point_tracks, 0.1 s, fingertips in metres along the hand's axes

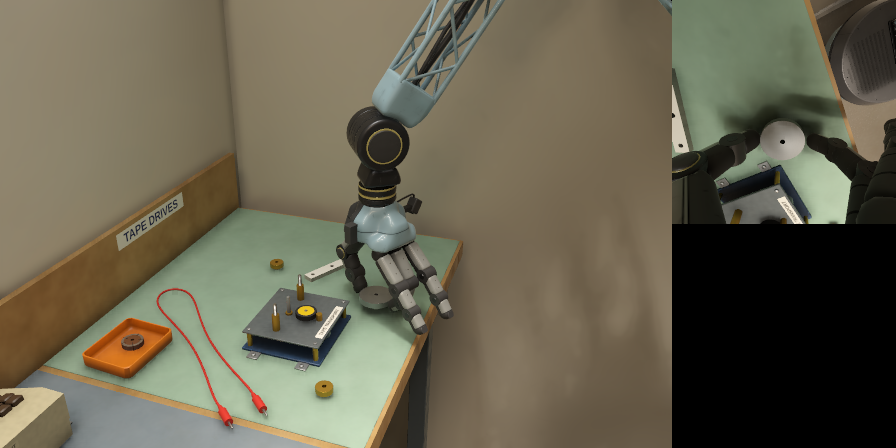R 70 120 1103, 3 90 43, 65 31 -69, 59, tips 0 -43 167, 30 124 157, 0 40 169, -30 124 157. Camera 610, -2 -90 -43
0: (376.3, 230.3, 1.051)
1: (360.6, 284.9, 1.131)
2: (392.9, 303.0, 1.076)
3 thumb: (0.000, -0.043, 0.167)
4 index: (0.030, 0.124, 0.157)
5 middle: (0.000, 0.040, 0.169)
6 ring: (-0.030, 0.124, 0.157)

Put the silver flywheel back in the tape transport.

0: (376.2, 230.3, 1.051)
1: (364.8, 287.4, 1.123)
2: (388.1, 300.3, 1.083)
3 thumb: (0.000, -0.037, 0.167)
4 index: (0.030, 0.122, 0.159)
5 middle: (0.000, 0.030, 0.166)
6 ring: (-0.030, 0.123, 0.159)
